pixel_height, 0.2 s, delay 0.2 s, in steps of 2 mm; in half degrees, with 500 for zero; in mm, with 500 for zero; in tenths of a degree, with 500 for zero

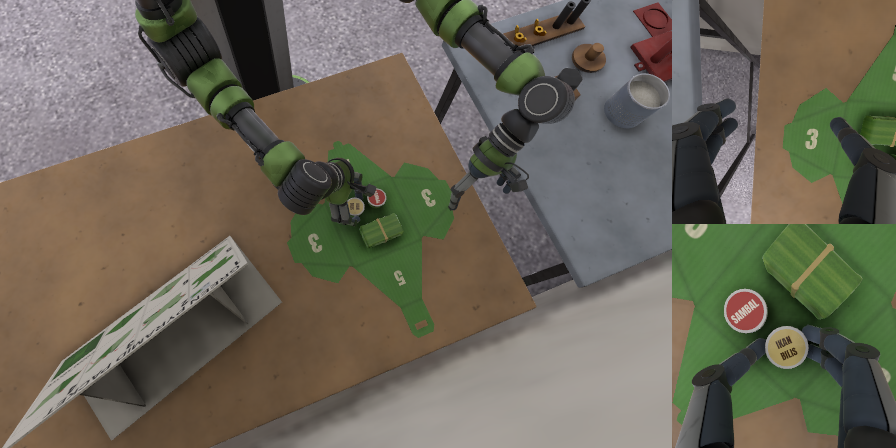R 59 871 310, 35 93 -12, -33 0 -94, 38, tips 0 -26 146, 12 28 147, -12 29 146. L 316 792 311, 10 96 -24, -92 0 -38, 104, tips 0 61 145, 12 -60 146, -12 -60 147. Base. Camera 1655, 2 96 29, 100 -2 0

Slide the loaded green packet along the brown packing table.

R352198412500506500525t500486500i500511500m500510500 L479193431500500500501t500501500i500500500m500500500 B500500500
